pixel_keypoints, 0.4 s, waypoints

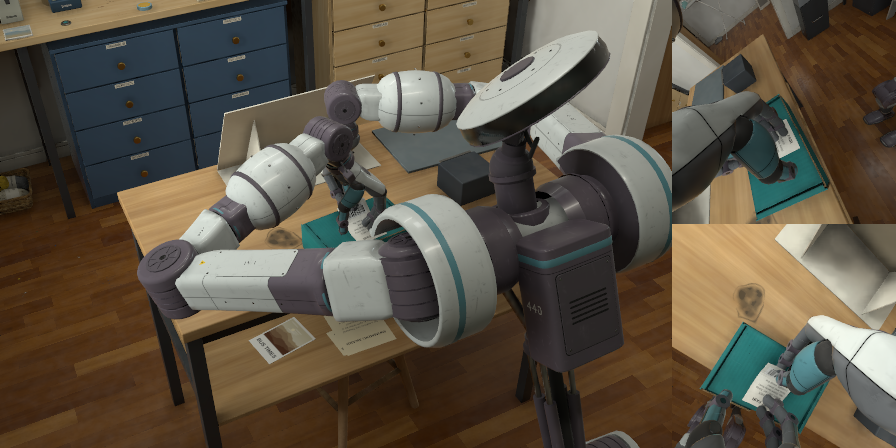R 34 -47 1883, 35 94 0, -36 14 92, 0, tips 22 48 153, 30 64 154, 6 64 154. L 50 2 1814, -18 84 50, -84 13 -53, 52, tips 21 -21 153, 29 -94 155, 6 -94 154. Base. Camera 2101, -2 -78 -62

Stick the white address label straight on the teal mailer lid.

R495400500t501511496i499493497m500496498 L531443507507513506535506508t500500500i500500500m500501500 B500500500
